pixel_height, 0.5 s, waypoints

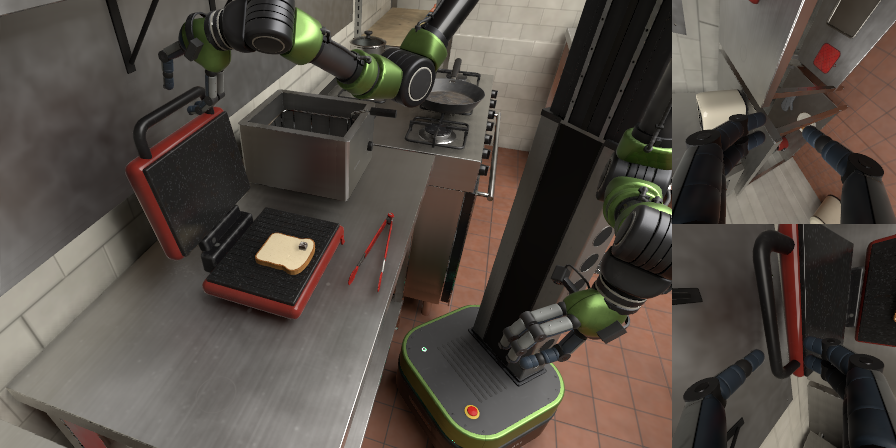R -276 297 756, -56 81 20, 76 59 -27, 43, tips 0 -31 146, 12 29 147, -12 29 147. L 277 540 374, -73 67 -13, 66 75 11, 40, tips 0 29 146, 12 -27 147, -12 -28 147. Camera 703, 0 62 78, 100 -1 0

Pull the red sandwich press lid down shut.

R176085419501500502501t500500500i500500500 L521354164500500500499t500500500i500500500m500500500
